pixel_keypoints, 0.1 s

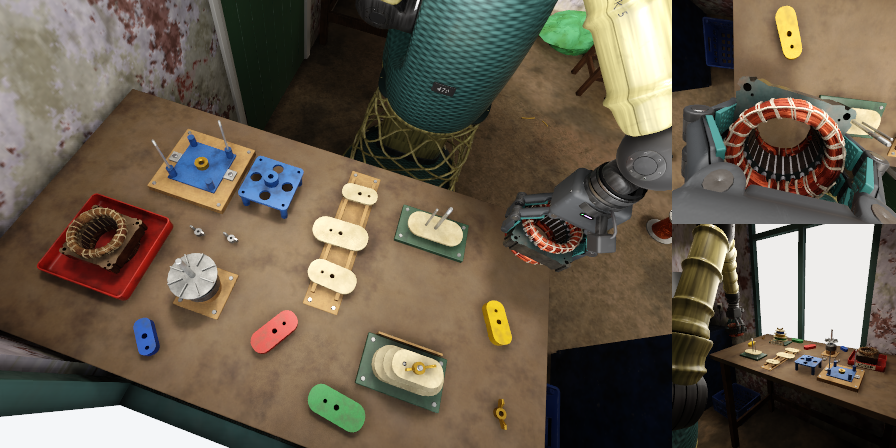R 359 18 588, -9 44 90, -88 -46 14, 101. Camera 642, 9 -44 -89

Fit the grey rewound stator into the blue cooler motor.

R772445433745524446682479445
